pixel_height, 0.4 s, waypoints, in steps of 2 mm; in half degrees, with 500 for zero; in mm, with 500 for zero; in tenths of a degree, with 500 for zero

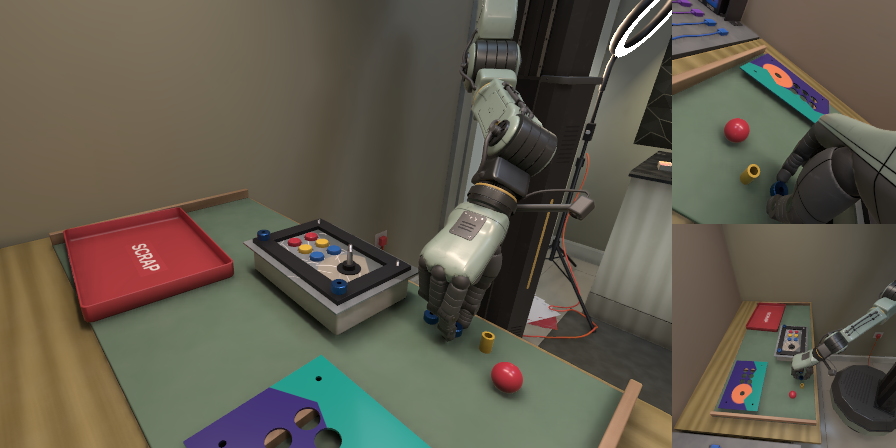R 177 338 421, 0 100 0, -76 0 -65, 9, tips 19 36 149, 21 74 150, 8 54 77, -14 52 68. Base. Camera 1166, 1 41 91, 100 -3 0

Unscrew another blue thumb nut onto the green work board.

R455323414500500500503t500496499i500505500m500500500r500500499 B500500500
